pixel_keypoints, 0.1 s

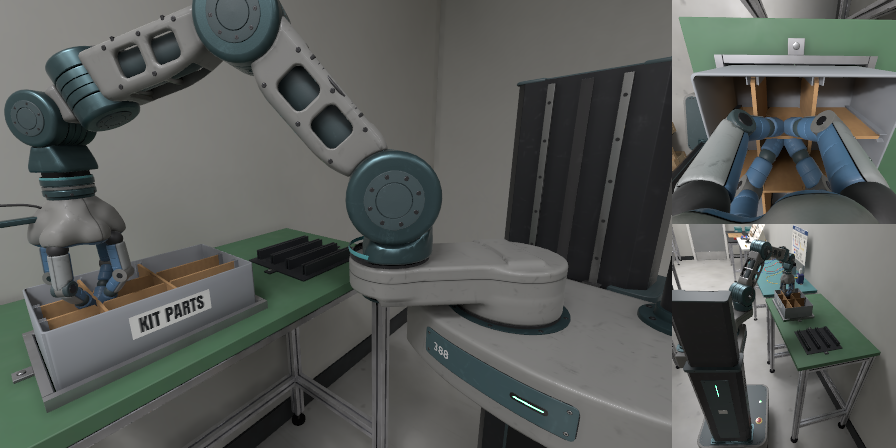R -368 115 493, 2 97 25, -7 -25 97, 4, tips 0 -11 155, 11 0 156, 0 12 156, -12 0 156. Base. Camera 307, -3 -97 -24

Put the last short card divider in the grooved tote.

R243498500256615505264607496t500505498i490500494m500491494r509500494 B500500500
